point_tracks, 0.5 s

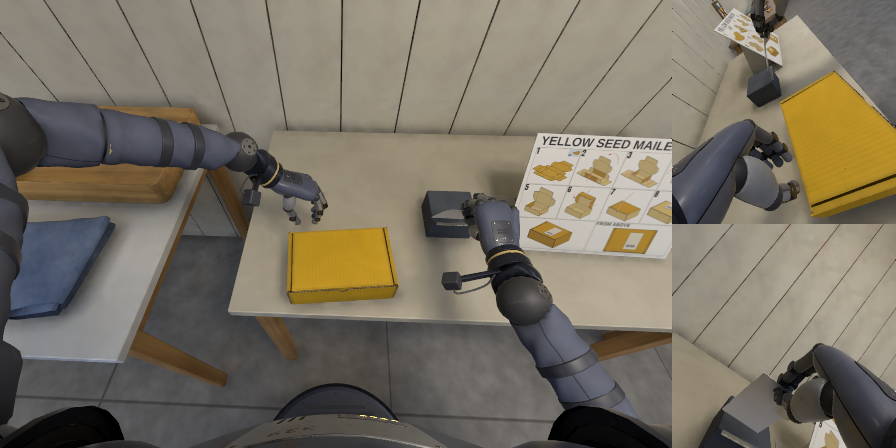R 277 -23 622, 3 -19 98, 1 -98 -19, 0, tips 16 45 122, 21 54 125, 6 54 125, -12 45 120, -28 51 109. L -71 -12 699, 3 64 76, -99 14 -9, 25, tips 15 -27 125, 21 -66 126, 4 -67 126, -12 -68 122, -27 -70 109. Base. Head 0 55. Camera 698, 0 -57 -82
0: (495.3, 222.9, 0.504)
1: (466.0, 216.5, 0.624)
2: (466.9, 207.1, 0.620)
3: (0.016, 0.045, 0.122)
4: (0.021, 0.054, 0.125)
5: (0.006, 0.054, 0.125)
6: (-0.012, 0.045, 0.120)
7: (-0.028, 0.051, 0.109)
10: (299.1, 179.3, 0.607)
11: (295.7, 219.1, 0.697)
12: (314.5, 216.4, 0.701)
13: (0.015, -0.027, 0.125)
14: (0.021, -0.066, 0.126)
15: (0.004, -0.067, 0.126)
16: (-0.012, -0.068, 0.122)
17: (-0.027, -0.070, 0.109)
base: (0.000, 0.000, 0.000)
head: (0.000, 0.961)

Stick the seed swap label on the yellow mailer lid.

0: (418.1, 245.6, 0.495)
1: (403.0, 227.6, 0.612)
2: (403.2, 218.4, 0.606)
3: (0.020, 0.076, 0.103)
4: (0.019, 0.031, 0.113)
5: (0.005, 0.040, 0.117)
7: (-0.028, 0.052, 0.109)
10: (270.8, 210.6, 0.566)
11: (277.2, 243.8, 0.664)
12: (289.3, 241.0, 0.666)
13: (0.015, -0.034, 0.124)
14: (0.021, -0.060, 0.125)
15: (0.004, -0.060, 0.125)
16: (-0.012, -0.060, 0.122)
17: (-0.027, -0.062, 0.109)
